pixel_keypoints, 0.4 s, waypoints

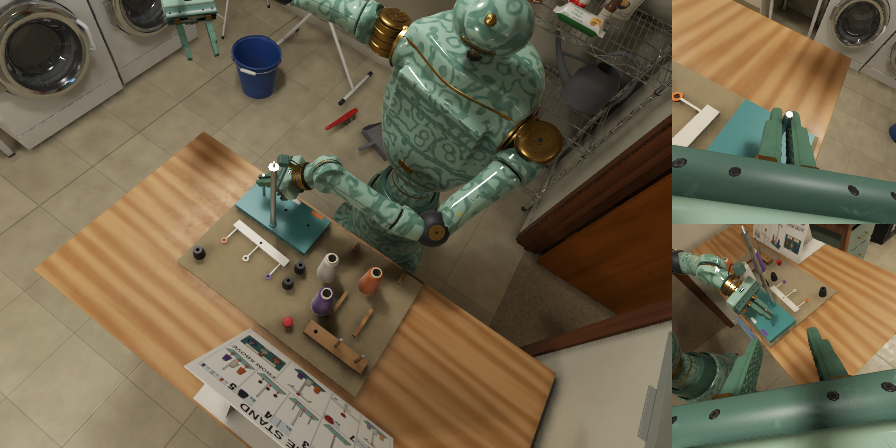R -310 -399 907, 24 95 20, -91 29 -31, 50. L -196 -117 1047, -86 1 51, 28 -83 48, 7. Base. Camera 994, 15 -46 -88

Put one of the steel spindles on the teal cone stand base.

R350161500 L462432509427433506425440510 B500500500
